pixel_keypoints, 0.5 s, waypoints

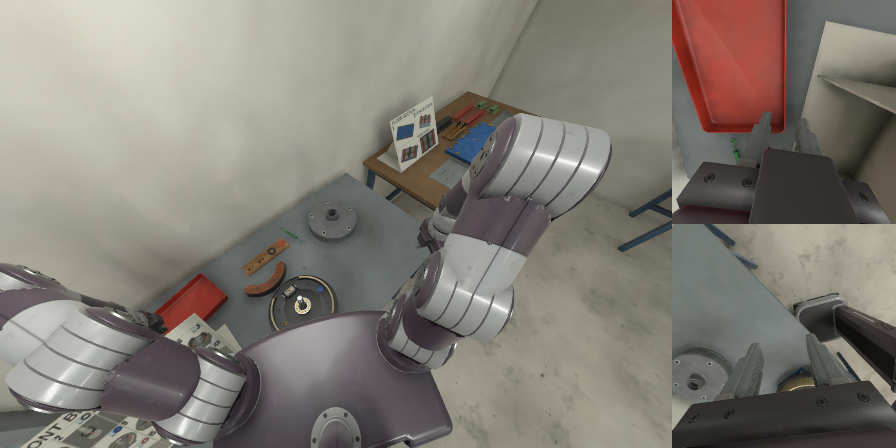R 270 91 676, 0 59 81, 17 80 -58, 54. L -546 356 713, 1 59 81, 70 57 -43, 33. Base. Camera 911, 0 -59 -81

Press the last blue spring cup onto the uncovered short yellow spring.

R602510499 L255722496292736497287714496 B500500500
